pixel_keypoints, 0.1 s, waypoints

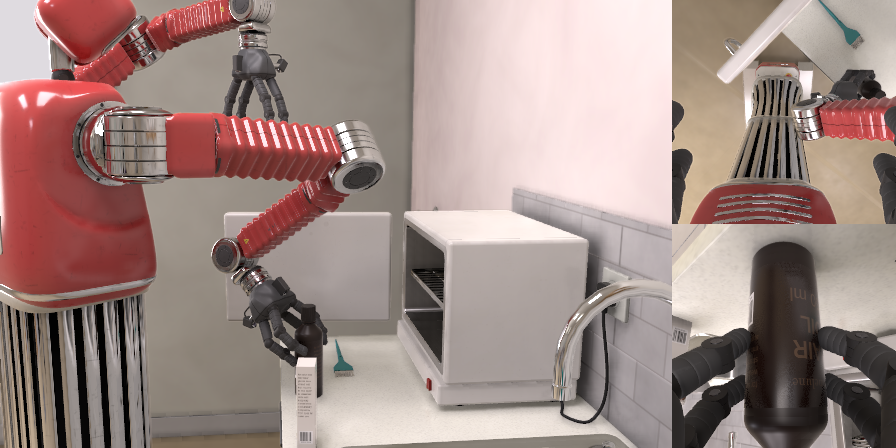R -56 234 1165, 61 73 -31, 57 -13 81, 41, tips 18 -28 147, 18 29 147, -18 31 147, -18 -30 147. L -171 -213 1307, 0 99 16, 72 11 -69, 126, tips 18 74 147, 18 -74 147, -18 -74 147, -18 74 147. Camera 506, 0 -99 -16

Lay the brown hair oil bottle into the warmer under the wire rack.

R433611500462689506477679495t500512496i500480494m500479494r500520494 L417260500441348500397348500
